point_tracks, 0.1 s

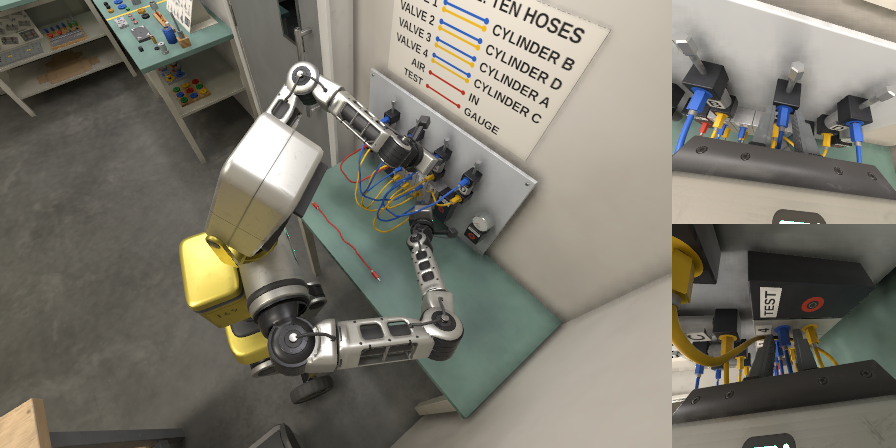R 300 -79 1031, 31 -67 67, 25 74 63, 25. L 280 -189 908, 67 -8 74, 58 67 -46, 24. Base. Camera 986, -5 -53 -84
0: (422.6, 223.8, 0.951)
1: (426.6, 193.4, 1.017)
2: (427.6, 204.3, 1.046)
10: (411.9, 153.8, 0.820)
11: (438.1, 161.8, 0.898)
12: (426.9, 152.9, 0.918)
base: (0.000, 0.000, 0.000)

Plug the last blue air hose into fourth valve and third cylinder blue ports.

0: (419.7, 228.0, 0.940)
1: (423.9, 197.1, 1.007)
2: (424.9, 208.1, 1.035)
10: (406.5, 155.0, 0.808)
11: (433.6, 163.1, 0.886)
12: (422.4, 154.0, 0.906)
